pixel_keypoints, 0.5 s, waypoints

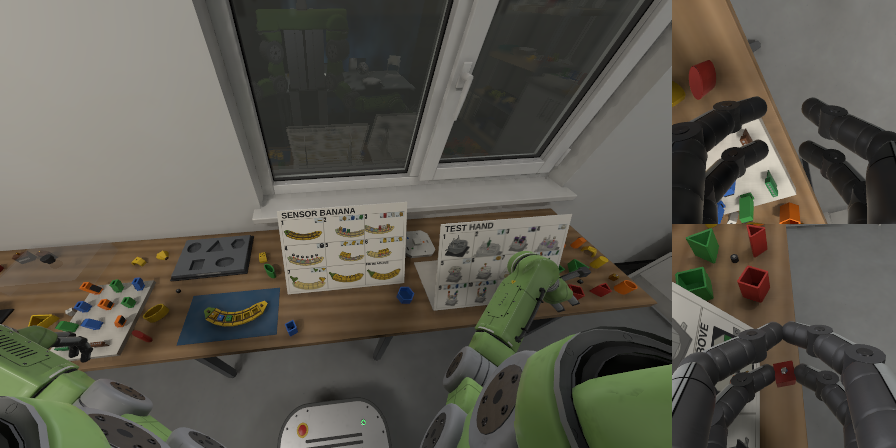R 671 214 672, 77 41 50, 6 72 -69, 0, tips 18 -7 146, 18 6 146, -18 14 147, -18 -14 147. L -623 328 521, 0 69 72, -28 69 -66, 24, tips 18 20 147, 18 -20 147, -18 -20 146, -18 20 147. Base. Camera 746, 0 -69 -73

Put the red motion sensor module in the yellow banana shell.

R709588498717598503724611494t500502499i500497498m500494498r500507498 L179688500221728496244691505t500500500i500500500m500500500r500500500 B499636501
